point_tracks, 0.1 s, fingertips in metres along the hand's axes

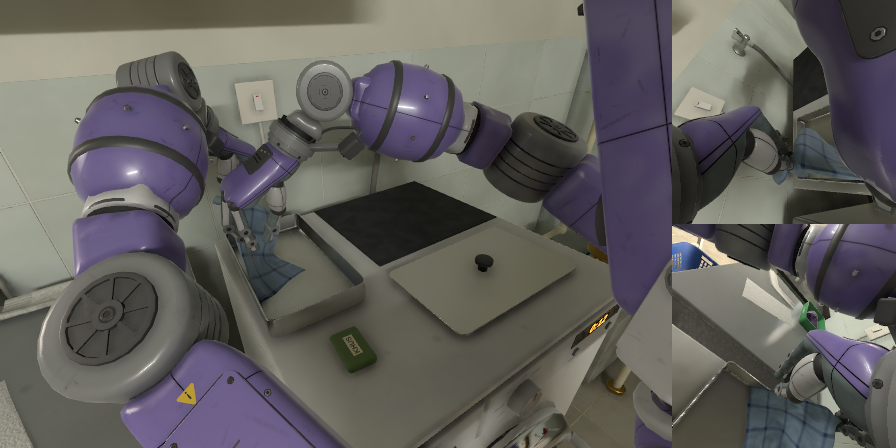R -112 21 474, -6 77 64, -88 26 -40, 6, tips 14 36 124, 22 57 127, 4 57 126, -13 58 122. L -180 -52 574, -21 76 61, -53 44 -73, 0, tips 14 -38 126, 21 -50 126, 4 -48 126, -12 -47 122. Base. Camera 376, -5 -87 -49
0: (249.7, 165.1, 0.398)
1: (267.1, 234.7, 0.479)
2: (249.8, 239.7, 0.469)
3 thumb: (0.014, 0.036, 0.124)
4 index: (0.022, 0.057, 0.127)
5 middle: (0.004, 0.057, 0.126)
6 ring: (-0.013, 0.058, 0.122)
10: (234.8, 130.7, 0.500)
11: (229.4, 196.1, 0.566)
12: (237.9, 191.9, 0.581)
13 thumb: (0.014, -0.038, 0.126)
14 index: (0.021, -0.050, 0.126)
15 middle: (0.004, -0.048, 0.126)
16 ring: (-0.012, -0.047, 0.122)
base: (0.000, 0.000, 0.000)

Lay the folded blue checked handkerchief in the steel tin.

0: (247.4, 182.9, 0.403)
1: (269.7, 236.6, 0.503)
2: (232.4, 246.4, 0.481)
3 thumb: (0.014, 0.020, 0.124)
4 index: (0.022, 0.074, 0.126)
5 middle: (0.004, 0.072, 0.125)
6 ring: (-0.013, 0.073, 0.122)
10: (234.8, 130.6, 0.500)
11: (229.4, 196.1, 0.566)
12: (237.9, 191.9, 0.581)
13 thumb: (0.015, -0.050, 0.122)
14 index: (0.020, -0.043, 0.123)
15 middle: (0.004, -0.044, 0.124)
